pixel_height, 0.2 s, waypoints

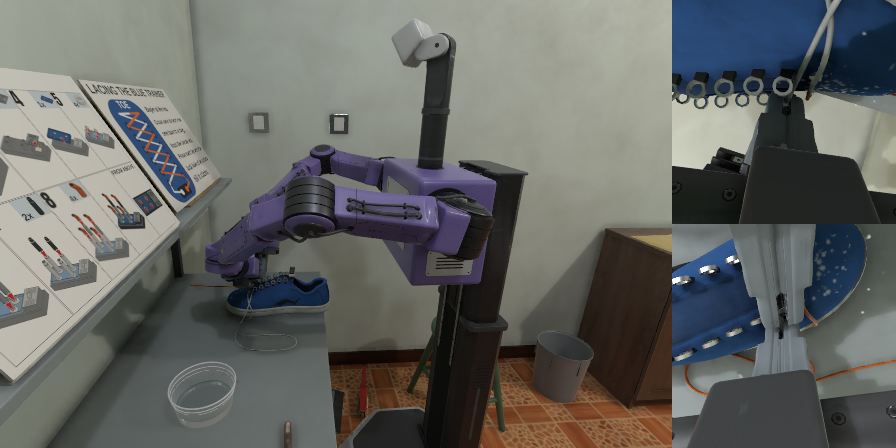R -217 494 966, -4 94 -34, -99 0 10, 2. L -223 479 933, 18 64 75, -98 17 9, 4. Base. Camera 567, 1 31 95, 100 -2 0

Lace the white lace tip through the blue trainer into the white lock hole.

R259277073500500500498 L255277089500500500496 B500500500
